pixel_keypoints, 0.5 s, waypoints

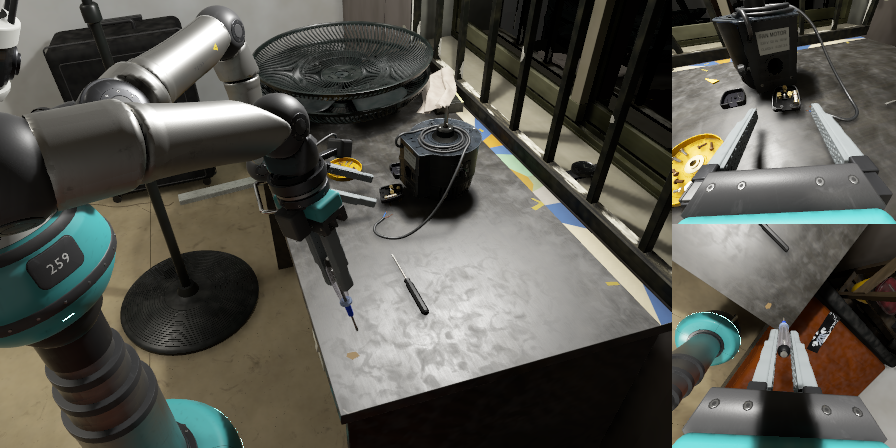R 2 71 694, 29 78 56, 71 22 -67, 16. L 69 -73 1117, 96 21 19, 1 63 -78, 79. Camera 698, -6 -76 -64

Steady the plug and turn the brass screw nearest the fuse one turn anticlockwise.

R472471500495576492506582508 L501437509557478508553438507
